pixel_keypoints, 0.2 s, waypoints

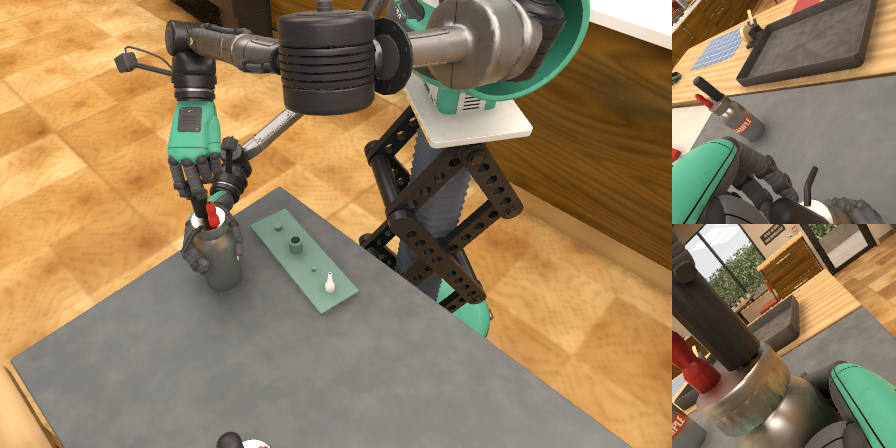R -210 59 891, 44 81 -38, -89 33 -32, 48, tips 16 14 123, 21 76 125, 5 77 125, -12 82 121, -27 87 108. L -229 -64 802, -1 67 74, 0 -74 67, 15, tips 18 -32 124, 23 -65 125, 0 -59 124, -10 -41 61, -21 -40 54. Base. Camera 794, 1 -67 -74

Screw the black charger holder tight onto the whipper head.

R362469500398540498370556504t502540491i499478496m500486496r499492499l500498501 L343351498362434492355446505t500470487i498520493m505511494r500499497l500500498 B500500500
